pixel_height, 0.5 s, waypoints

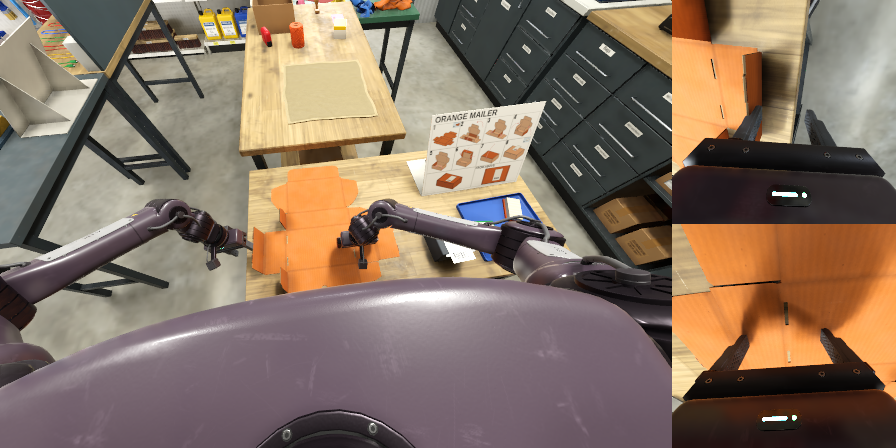R 69 748 308, -3 97 22, -99 0 -14, 104. L -312 722 269, 24 97 5, -96 24 -12, 61. Base. Head -9 63. Camera 764, 0 89 46, 100 0 0

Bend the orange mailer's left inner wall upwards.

R354241014500500500500 L245248042499500508501 B500500500
